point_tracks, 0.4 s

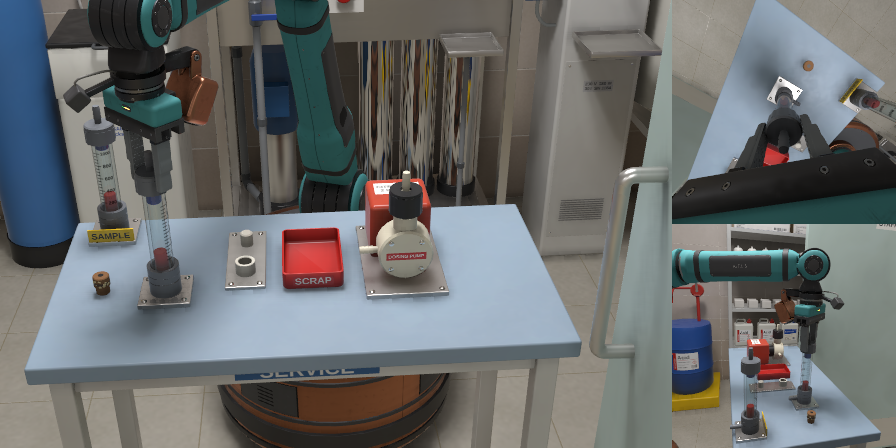R -251 -65 1224, 1 87 50, -73 -33 59, 45. Camera 1610, -2 -86 -50
0: (139.6, 91.9, 1.165)
1: (165.0, 182.3, 1.205)
2: (135.8, 168.1, 1.243)

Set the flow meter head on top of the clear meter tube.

0: (139.8, 93.3, 1.164)
1: (146.3, 185.8, 1.200)
2: (154.4, 166.9, 1.248)
